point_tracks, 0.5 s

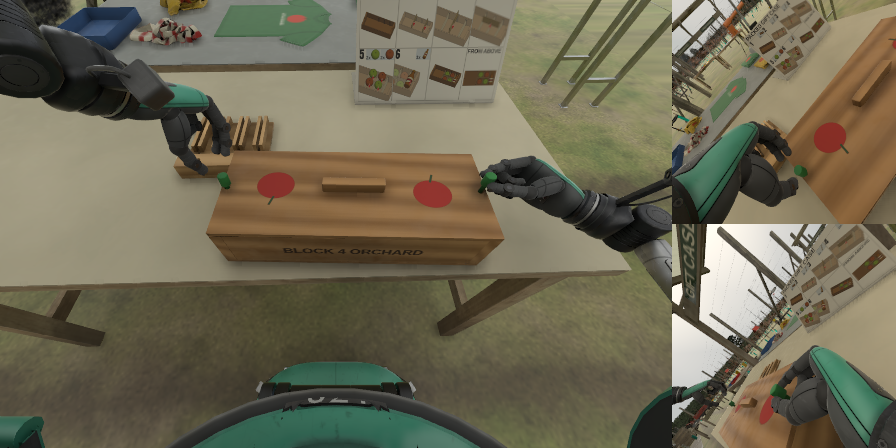R 263 -75 436, -100 6 -5, -8 -84 54, 6, tips 15 31 125, 16 59 126, 6 45 64, -10 42 58, -22 41 52. L -196 -105 402, 0 56 83, -35 78 -52, 31, tips 15 -24 124, 24 -70 125, 7 -69 125, -10 -40 66, -21 -39 59. Base. Head 0 49. Camera 452, 0 -55 -83
0: (558.3, 174.7, 0.442)
1: (493.8, 184.4, 0.429)
2: (487.5, 172.9, 0.443)
3: (0.015, 0.031, 0.125)
4: (0.016, 0.059, 0.126)
5: (0.006, 0.045, 0.064)
6: (-0.010, 0.042, 0.058)
7: (-0.022, 0.041, 0.052)
10: (167.8, 76.7, 0.302)
11: (199.2, 166.7, 0.389)
12: (218.9, 145.6, 0.415)
13: (0.015, -0.024, 0.124)
14: (0.024, -0.070, 0.125)
15: (0.007, -0.069, 0.125)
16: (-0.010, -0.040, 0.066)
17: (-0.021, -0.039, 0.059)
base: (0.000, 0.000, 0.000)
head: (-0.001, 0.849)

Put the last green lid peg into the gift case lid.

0: (555.1, 177.7, 0.448)
1: (490.7, 185.9, 0.437)
2: (486.0, 177.1, 0.448)
3: (0.016, 0.039, 0.123)
4: (0.017, 0.050, 0.123)
6: (-0.011, 0.042, 0.057)
7: (-0.021, 0.041, 0.052)
10: (167.7, 76.8, 0.302)
11: (199.1, 166.8, 0.389)
12: (219.0, 145.7, 0.415)
16: (-0.010, -0.040, 0.065)
